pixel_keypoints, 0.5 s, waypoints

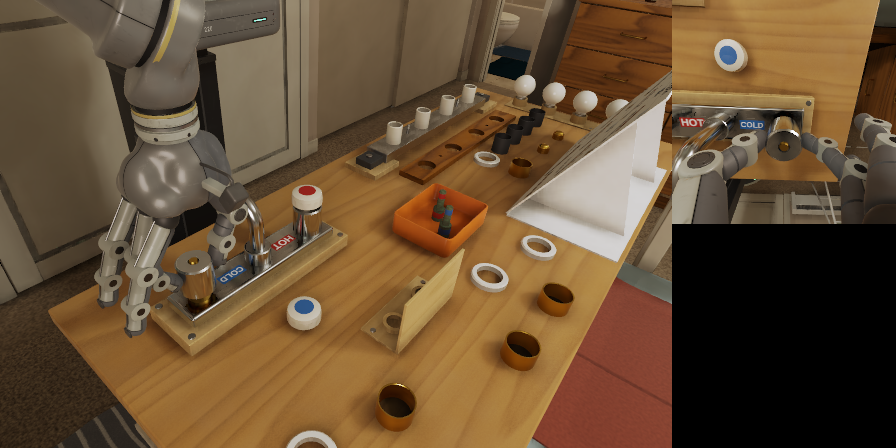R -173 49 548, -5 80 60, -66 43 -62, 39, tips 0 -33 175, 30 95 176, 0 30 177, -30 95 177. Base. Camera 468, 4 -80 -60

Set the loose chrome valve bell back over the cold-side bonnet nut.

R345450521375559509345585526t500509498i500501500m500487497r500500500 B500500500
